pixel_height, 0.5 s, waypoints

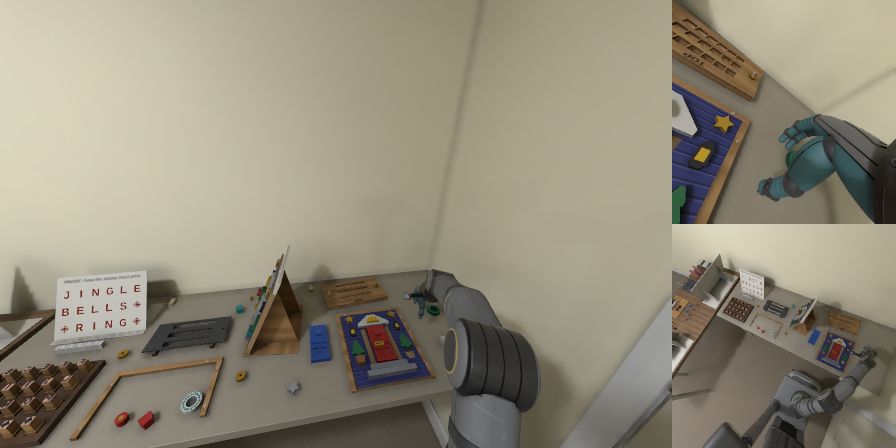R 282 563 590, 0 100 0, 18 0 98, 54, tips 12 6 104, 20 73 105, 5 73 105. Base. Camera 643, 0 39 92, 100 0 0

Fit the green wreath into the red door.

R437300058499520500499t500500500i500500500m500500500 B500500500
